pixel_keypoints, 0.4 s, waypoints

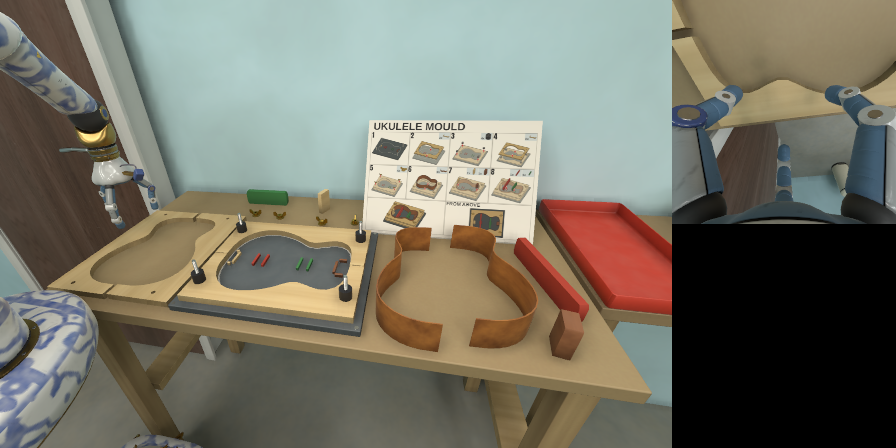R -549 -32 840, 4 86 51, -77 35 -53, 102, tips 0 -59 147, 51 30 147, -51 30 147. Base. Camera 463, -4 -86 -51

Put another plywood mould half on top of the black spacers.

R286455550327500549277528544t500500500i500500500m500500500 B500500500
